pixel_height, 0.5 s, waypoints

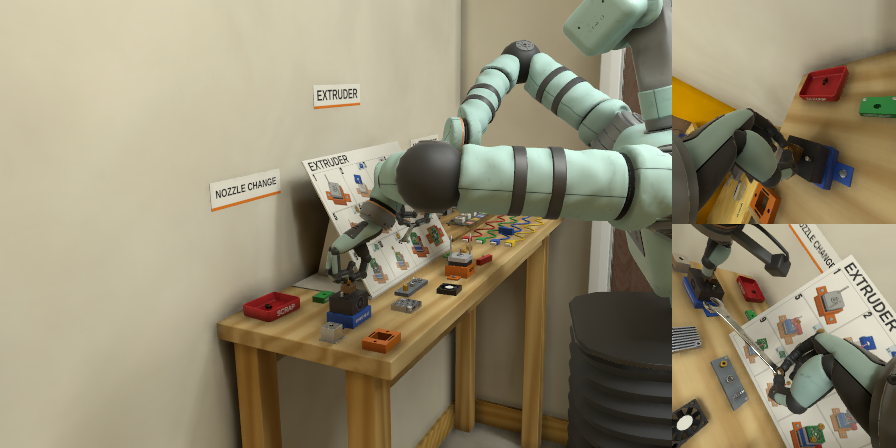R 144 281 1196, 1 100 0, -98 1 19, 0, tips 15 29 91, 15 49 92, 5 29 64. L 9 336 1012, 0 100 0, 90 0 43, 0, tips 14 -31 90, 15 -49 92, 5 -36 62. Base. Camera 404, -1 22 98, 100 4 0

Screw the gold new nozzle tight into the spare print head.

R412226123t504526479i506476478m500500500 L347284067500613499500t501498498i501505498m500500496 B500500500
